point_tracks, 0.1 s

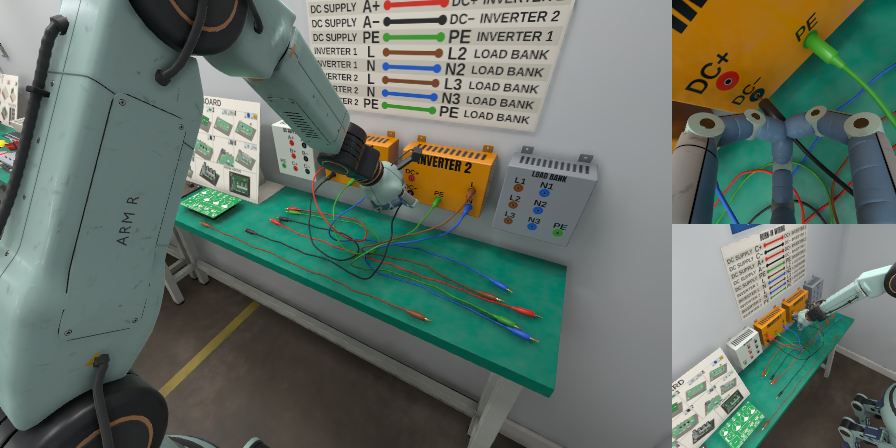R 159 -54 741, 59 31 74, -14 95 -29, 1, tips 0 -6 130, 8 4 133, -9 3 133. Camera 519, -6 -81 -58
0: (377.7, 178.6, 0.652)
1: (403.2, 196.0, 0.744)
2: (402.5, 204.1, 0.738)
3: (0.000, -0.006, 0.130)
4: (0.008, 0.004, 0.133)
5: (-0.009, 0.003, 0.133)

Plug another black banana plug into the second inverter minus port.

0: (378.5, 177.8, 0.655)
1: (403.8, 195.0, 0.747)
2: (403.1, 203.3, 0.741)
3: (0.000, 0.003, 0.123)
4: (-0.010, -0.006, 0.117)
5: (0.009, -0.005, 0.117)
